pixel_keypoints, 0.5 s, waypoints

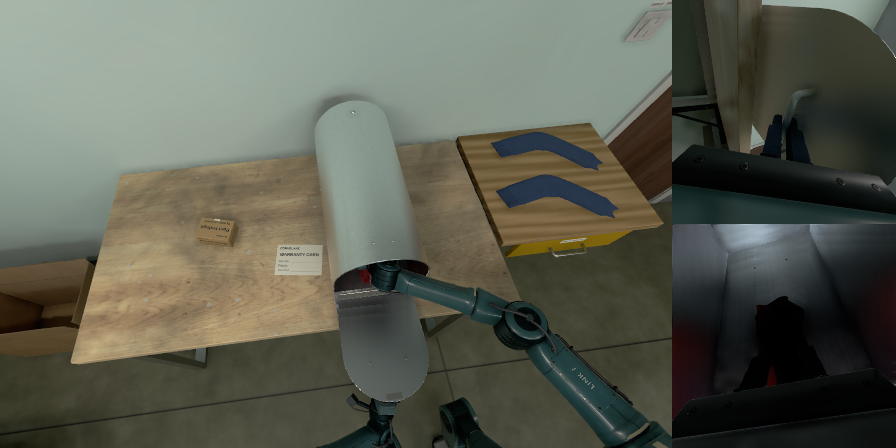R 102 60 955, -9 -31 95, 99 -13 5, 38. L 139 373 853, 9 -99 -8, 6 8 -99, 8. Base. Camera 1728, -1 -49 -87

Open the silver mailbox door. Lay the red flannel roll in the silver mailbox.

R545566447 L545762501550702506548697496 B500500500
